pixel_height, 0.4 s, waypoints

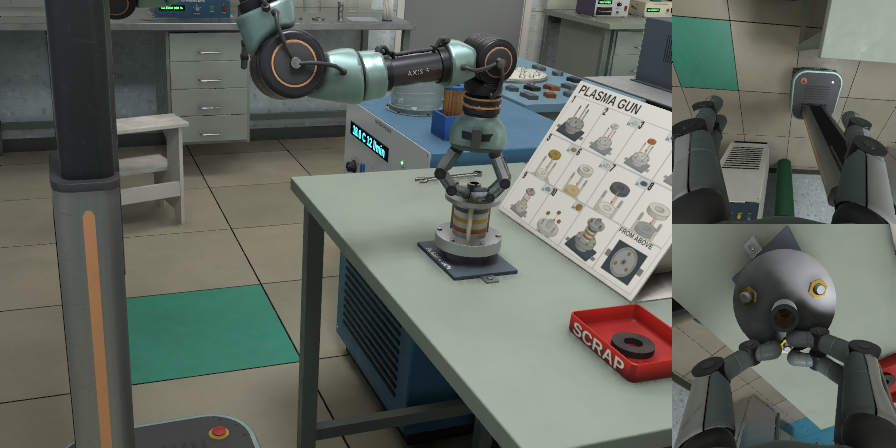R 241 432 1210, -1 100 0, 97 1 -25, 4, tips 0 -11 126, 12 10 127, -12 10 127. L -161 329 1729, 0 100 0, 33 0 -94, 126, tips 0 75 145, 12 -74 147, -12 -74 147. Base. Camera 554, 2 37 93, 100 -4 0

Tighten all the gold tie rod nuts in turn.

R470202117501458499515t500493504i500507505m500507504 L256068225501500500500 B500500500
